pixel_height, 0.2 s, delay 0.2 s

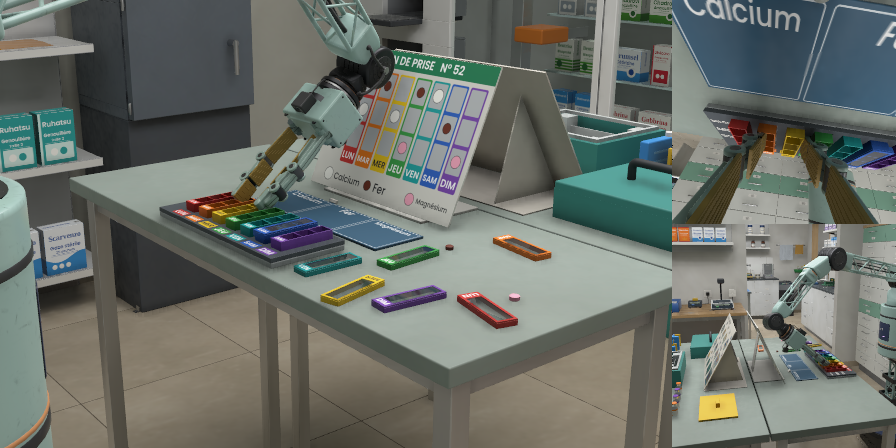R -151 497 1759, -61 65 -46, 61 2 -79, 63. Base. Camera 546, 0 30 95, 100 1 0

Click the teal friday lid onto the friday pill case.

R255194050500500499501 B500500500
